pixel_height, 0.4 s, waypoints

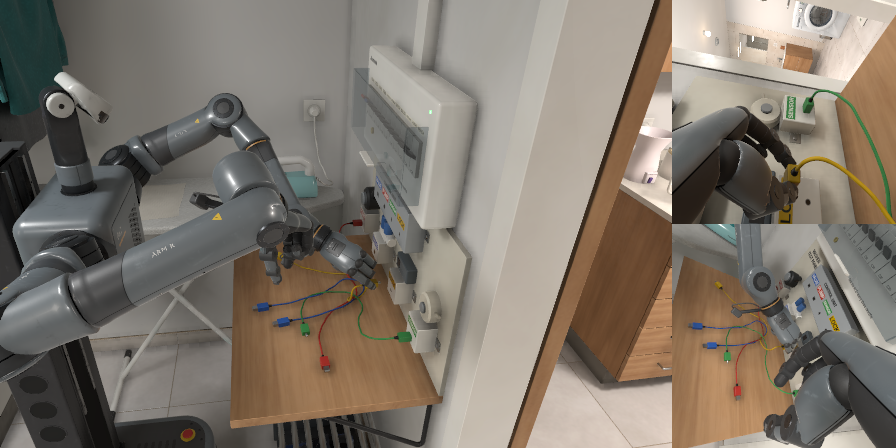R -71 481 677, 5 100 -7, 45 4 89, 18, tips 17 22 123, 26 70 125, 6 44 75, -13 40 67. L 100 674 909, 69 70 16, -49 30 82, 3, tips 14 -33 123, 25 -60 125, 6 -45 64, -14 -43 57. Base. Camera 815, 2 50 87, 100 -3 0

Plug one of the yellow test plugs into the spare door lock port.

R284267334500500500501t499500500i500500500m500500499r500500500 L372280139499506499497t507482494i499519493m500500500r500500500 B500500500
